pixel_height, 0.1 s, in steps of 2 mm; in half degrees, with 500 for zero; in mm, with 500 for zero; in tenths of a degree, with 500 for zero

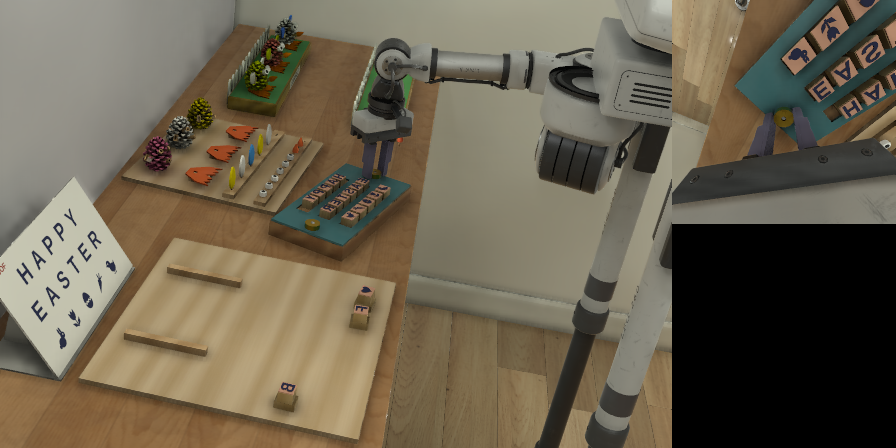R 180 814 1723, 0 100 0, -83 0 -57, 26. Base. Camera 1661, 6 48 88, 99 -13 0

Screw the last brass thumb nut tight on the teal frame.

R374169423500554500493 B500500500
